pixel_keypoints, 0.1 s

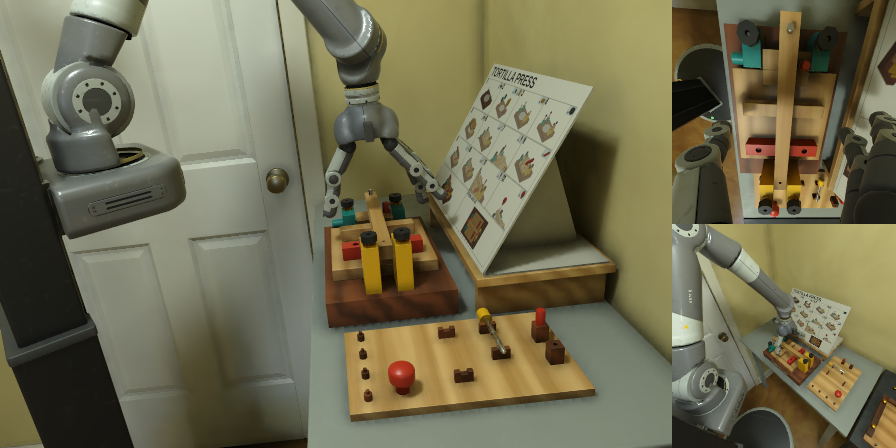R 71 -46 953, 14 92 36, 99 -14 -2, 148, tips 0 -85 179, 30 113 166, 0 87 179, -30 115 165. Base. Camera 461, -11 -93 -36

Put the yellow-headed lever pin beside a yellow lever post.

R530365500490471500584451500t500491497i500511491m500504499r500510492 B500500500
